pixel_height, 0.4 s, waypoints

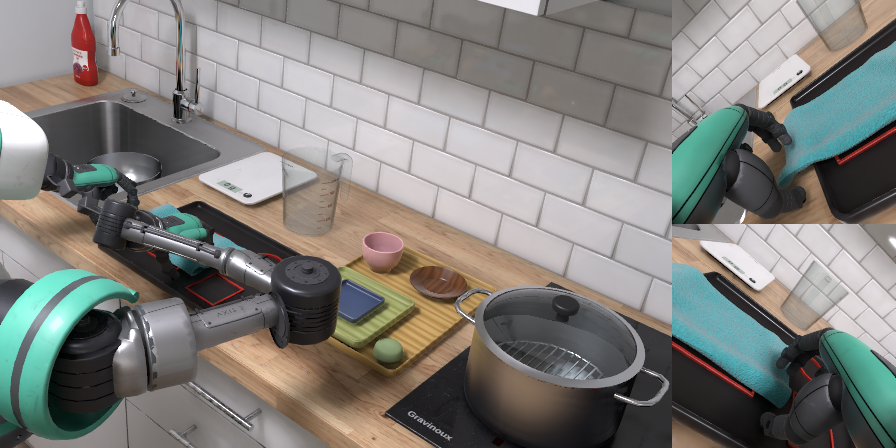R -196 747 1185, 20 94 29, 57 -35 75, 51, tips 16 13 124, 24 79 125, 6 79 125, -10 40 66, -22 39 59. L -353 743 1324, 26 94 24, -64 35 -68, 49, tips 15 -15 124, 23 -79 125, 6 -79 125, -10 -40 66, -22 -39 60. Base. Camera 779, 4 48 88, 100 -8 0

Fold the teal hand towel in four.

R183262033489500505509t499491500i500500500m500500500r500500500l500500500 L111212043492500510501t500500500i500500500m500500500l500500500 B500500500
